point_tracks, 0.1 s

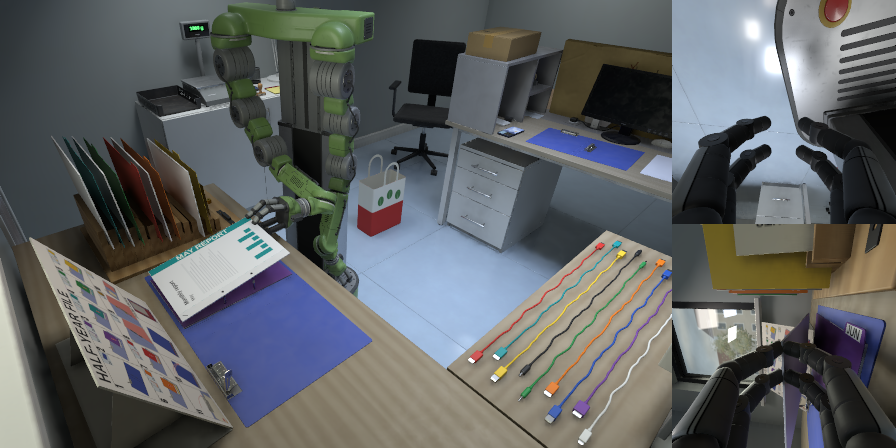R -233 -9 1164, -76 24 -61, -13 86 50, 0, tips 18 -6 147, 18 6 145, -18 6 145, -18 -6 146. L 22 241 1767, 25 65 72, -71 -38 59, 29, tips 18 23 146, 18 -22 147, -18 -22 147, -18 22 147. Base. Camera 1576, 1 -84 -55
0: (287.6, 210.4, 1.237)
1: (252.3, 216.8, 1.159)
2: (252.1, 222.9, 1.169)
3: (0.018, -0.006, 0.147)
4: (0.018, 0.006, 0.145)
5: (-0.018, 0.006, 0.145)
6: (-0.018, -0.006, 0.146)
10: (333.1, 263.2, 1.681)
11: (336.0, 277.0, 1.781)
12: (344.3, 282.3, 1.752)
13: (0.018, 0.023, 0.146)
14: (0.018, -0.022, 0.147)
15: (-0.018, -0.022, 0.147)
16: (-0.018, 0.022, 0.147)
base: (0.000, 0.000, 0.000)

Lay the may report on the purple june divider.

0: (287.5, 211.9, 1.240)
1: (252.4, 218.2, 1.162)
2: (252.2, 224.3, 1.172)
3: (0.018, 0.023, 0.127)
4: (0.018, -0.029, 0.121)
5: (-0.018, -0.029, 0.121)
6: (-0.018, 0.031, 0.118)
10: (333.1, 263.2, 1.681)
11: (336.0, 277.0, 1.782)
12: (344.4, 282.3, 1.752)
13: (0.018, 0.023, 0.147)
14: (0.018, -0.023, 0.147)
15: (-0.018, -0.023, 0.147)
16: (-0.018, 0.023, 0.147)
